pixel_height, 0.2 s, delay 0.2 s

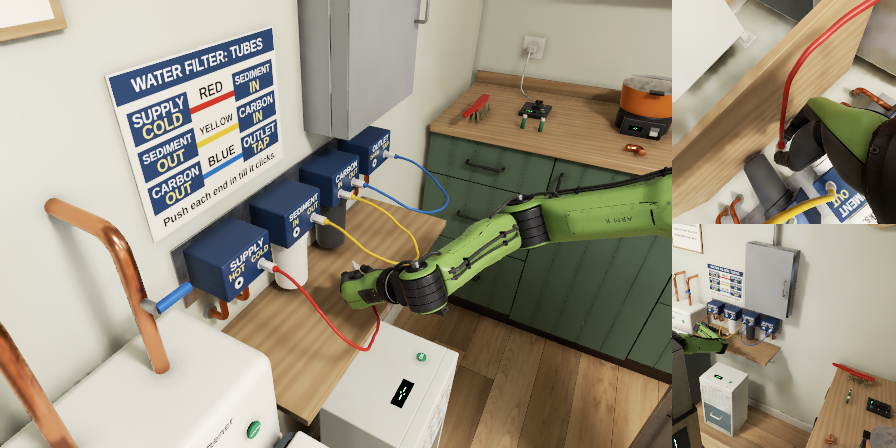R 42 621 715, -11 22 97, -81 55 -22, 3, tips 15 33 124, 17 57 125, 7 45 63, -10 44 56. Base. Camera 701, 0 57 82, 100 1 0

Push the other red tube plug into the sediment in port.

R347266120515480469497t503517495i502483493m500500500r500500500 B500500500
